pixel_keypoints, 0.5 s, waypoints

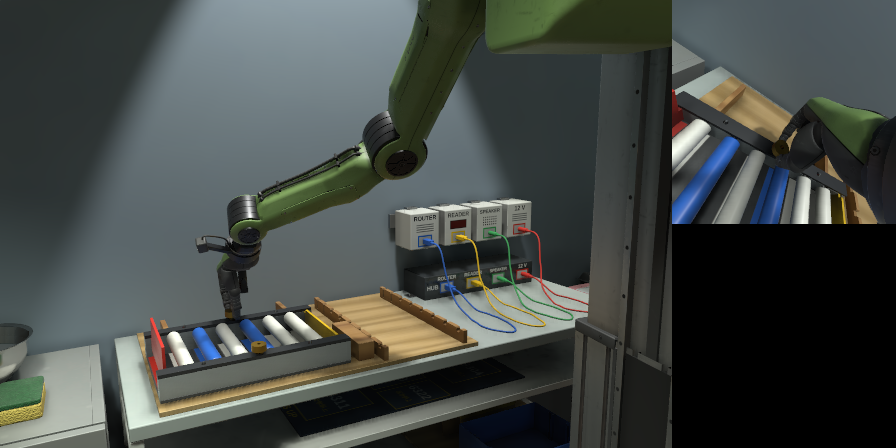R -204 169 1107, 3 98 18, -39 -16 91, 9, tips 11 31 124, 18 65 125, 7 45 70, -10 41 62. Base. Camera 437, -3 -98 -18

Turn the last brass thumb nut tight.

R392538499398631496393622502t506496500i496504500m500500499r500500500 B500500500
